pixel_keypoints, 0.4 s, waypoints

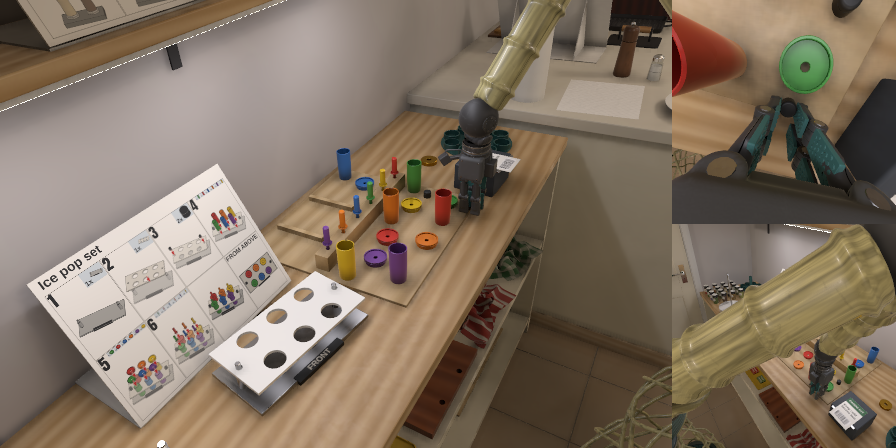R 339 -50 1287, 8 81 58, 50 -53 68, 19. Base. Camera 1616, -8 -81 -58

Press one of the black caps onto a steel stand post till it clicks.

R638394489633461495636455485 B500500500
